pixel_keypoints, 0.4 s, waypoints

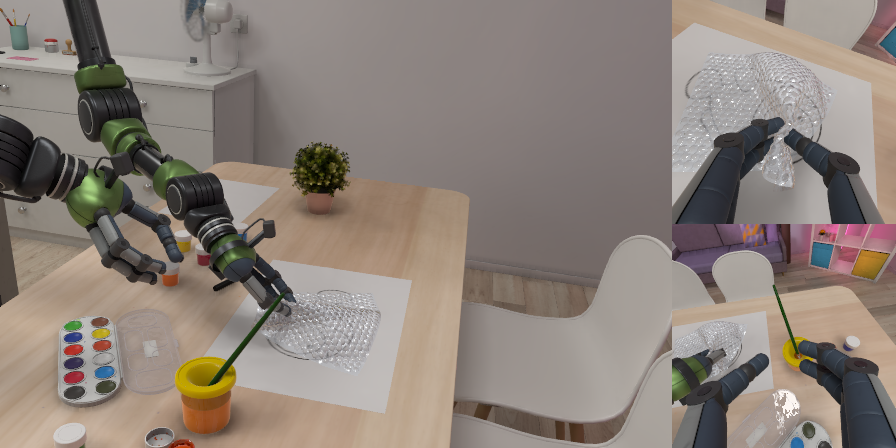R -227 48 789, 71 70 3, -31 35 -89, 32, tips 0 -25 145, 12 24 147, -12 24 147. L -87 135 1001, 65 71 27, 4 32 -95, 0, tips 0 7 145, 12 -8 148, -12 -10 146. Camera 569, 6 -92 -38

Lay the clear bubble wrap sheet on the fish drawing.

R260456500t500500500i500500499m500500499 L402560524449639526449630525t500479489i500522489m500516493
